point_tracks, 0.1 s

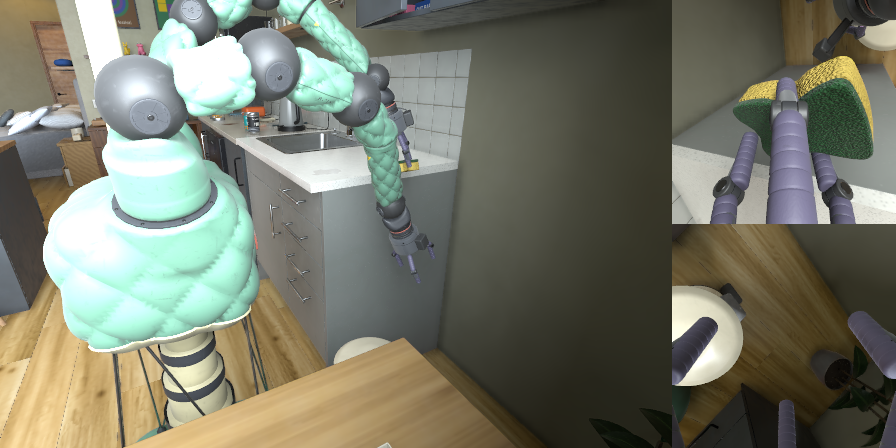R 247 134 1081, 41 77 50, 85 -52 11, 102. L 198 -184 1054, 38 82 42, -61 57 -55, 52. Camera 1227, -2 -92 -38
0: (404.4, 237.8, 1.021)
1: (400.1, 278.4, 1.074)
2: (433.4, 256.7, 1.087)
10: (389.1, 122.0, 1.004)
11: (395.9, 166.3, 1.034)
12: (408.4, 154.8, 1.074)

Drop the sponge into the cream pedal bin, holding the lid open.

0: (404.2, 238.8, 1.027)
1: (400.8, 279.6, 1.078)
2: (433.8, 257.7, 1.090)
10: (389.8, 122.1, 1.004)
11: (396.9, 166.3, 1.034)
12: (408.9, 155.0, 1.073)
